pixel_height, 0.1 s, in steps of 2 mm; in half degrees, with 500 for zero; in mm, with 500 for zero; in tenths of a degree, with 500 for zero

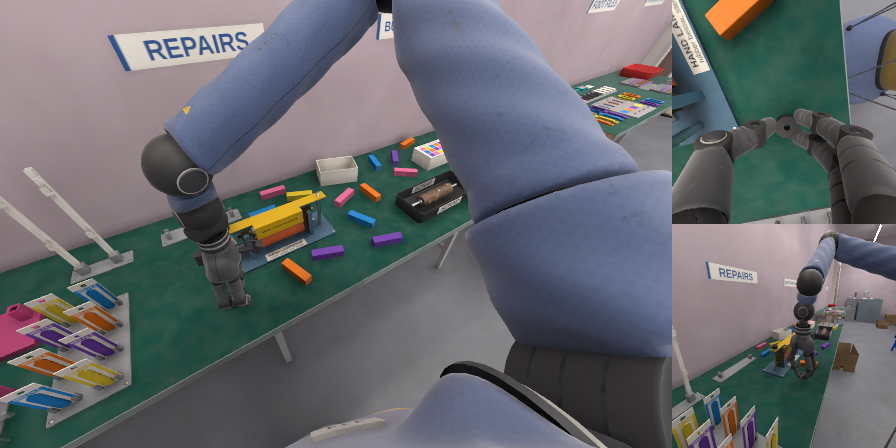R -239 555 323, -1 100 -1, 22 -1 -98, 20, tips 0 -21 176, 15 22 177, -15 22 178. Base. Camera 1370, 0 71 71, 100 0 0

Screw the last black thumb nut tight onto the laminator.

R244273425501473500485t500513495i500490497m500488496 B500500500
